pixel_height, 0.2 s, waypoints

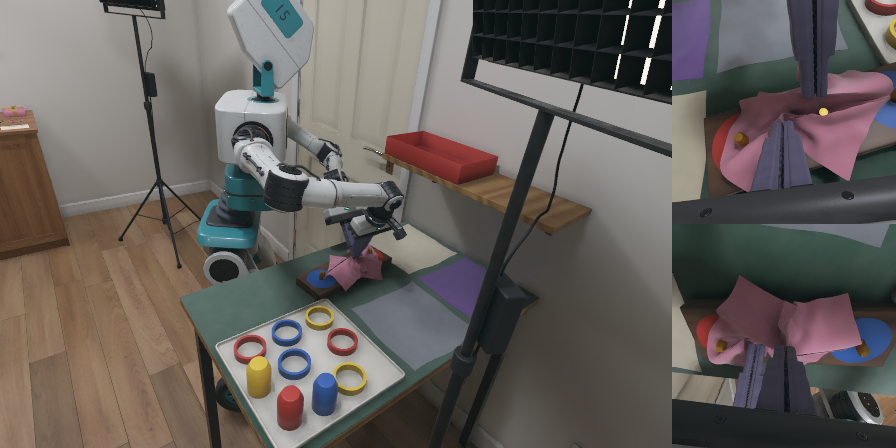R 109 634 984, -23 92 33, -82 0 -57, 2. L 120 675 1038, 36 77 -53, -83 0 -56, 2. Base. Camera 723, 4 48 88, 100 -8 0

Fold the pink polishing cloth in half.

R356251095501500501498 L355259024504499503498 B500500500
